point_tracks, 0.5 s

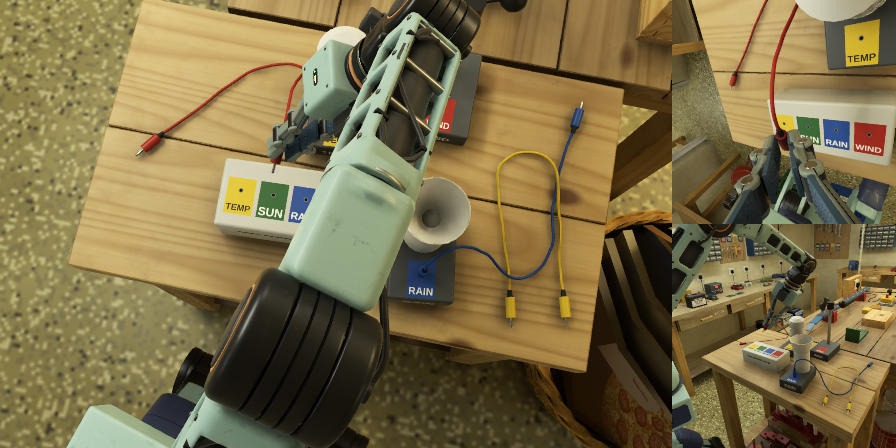R -59 -95 896, -52 31 80, 85 13 50, 12. Base. Camera 1025, 0 -21 -98
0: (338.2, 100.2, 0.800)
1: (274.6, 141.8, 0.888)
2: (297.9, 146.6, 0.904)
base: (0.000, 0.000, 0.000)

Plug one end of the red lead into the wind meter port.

0: (450.4, 128.7, 0.797)
1: (376.8, 135.3, 0.892)
2: (389.7, 131.4, 0.903)
